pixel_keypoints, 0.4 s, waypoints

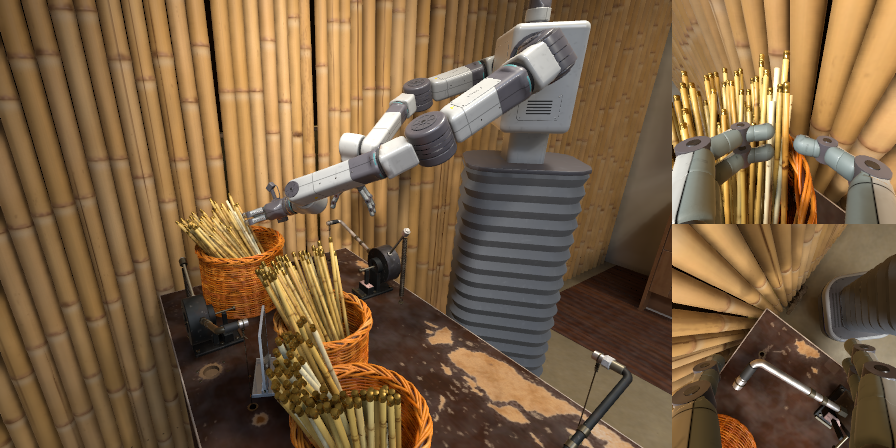R 61 -58 1325, 3 84 55, 95 15 -29, 126, tips 0 -75 145, 12 73 147, -12 74 147. L -275 -22 1174, -87 21 44, 39 -26 88, 18, tips 0 18 129, 12 -17 130, -12 -17 130. Camera 625, -1 -93 -36

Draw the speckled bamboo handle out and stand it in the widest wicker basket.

R515429500t500500500i500500500m500500500 L450469487424479493415485483t500505500i500496500m500495500
